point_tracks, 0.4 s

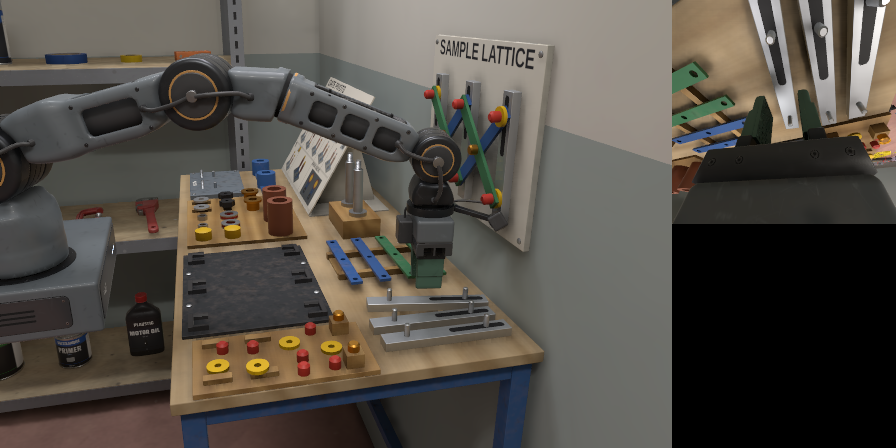R 139 78 897, 0 94 34, 5 34 -94, 34. Base. Camera 440, 0 -94 -34
0: (429.5, 199.3, 0.856)
1: (421.6, 265.9, 0.922)
2: (428.3, 280.7, 0.872)
base: (0.000, 0.000, 0.000)

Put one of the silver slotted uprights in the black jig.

0: (426.8, 218.7, 0.867)
1: (419.7, 283.1, 0.934)
2: (426.3, 298.8, 0.883)
